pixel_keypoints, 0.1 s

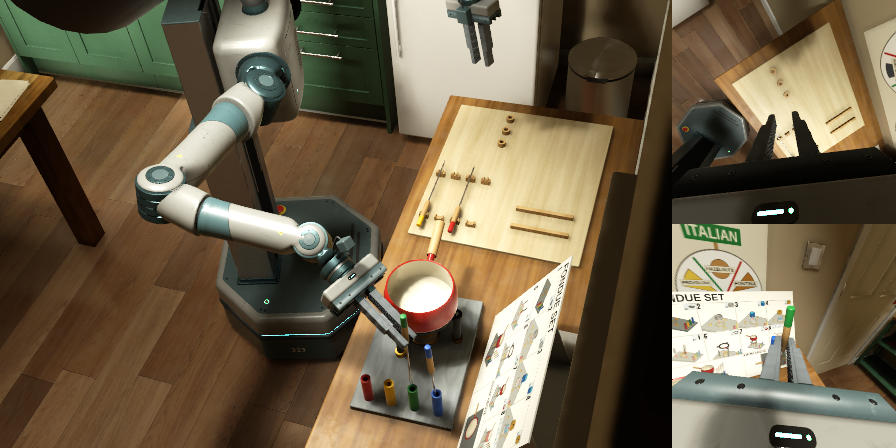R 131 215 1577, 68 69 -24, -72 58 -39, 11. L 365 -412 2097, 27 74 62, 68 31 -67, 30. Base. Camera 1588, -13 -66 -74

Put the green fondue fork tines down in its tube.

R524604503572667502564676504 L636189500 B500500500
